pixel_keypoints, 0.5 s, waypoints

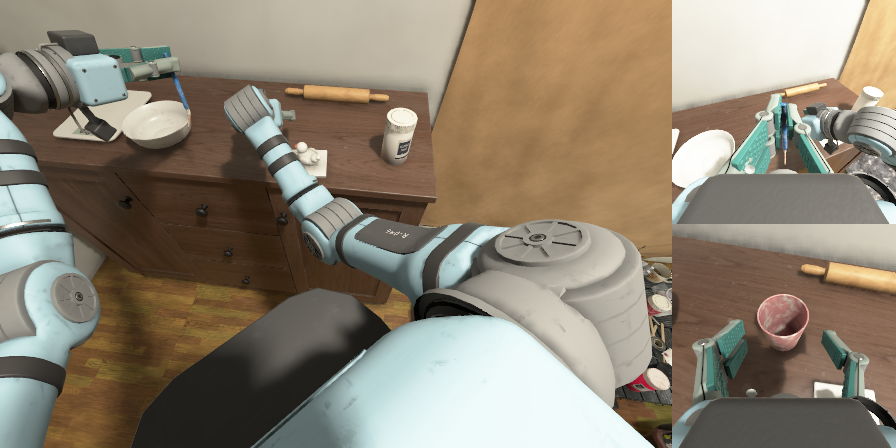R -163 -252 690, -10 -30 95, 99 -10 7, 95. L -272 -256 462, 45 -53 72, 88 38 -27, 5. Camera 496, 0 -57 -82

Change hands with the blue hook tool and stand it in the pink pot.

R427339581411345568456340568 L250277501335263502326258499
